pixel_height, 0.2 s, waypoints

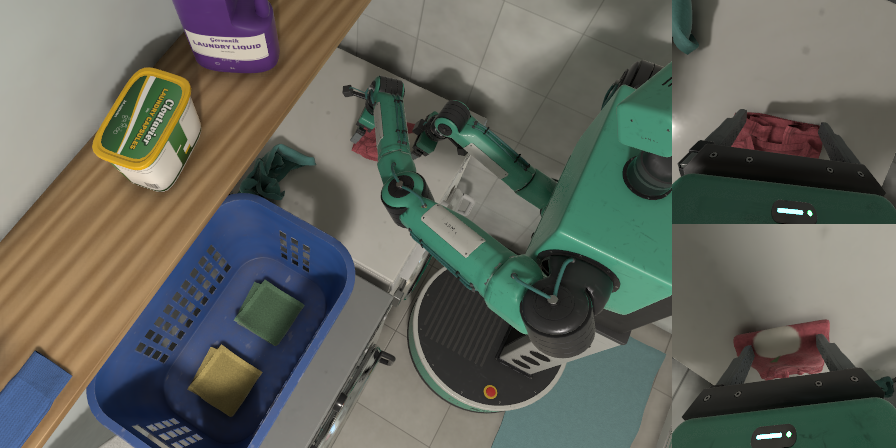R 201 1362 779, -36 92 17, -42 0 -91, 92. L 54 1361 851, -28 95 14, 41 -1 91, 107. Base. Camera 1403, -2 93 36, 100 2 0

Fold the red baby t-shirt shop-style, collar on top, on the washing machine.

R412144041 L362124037 B500500500
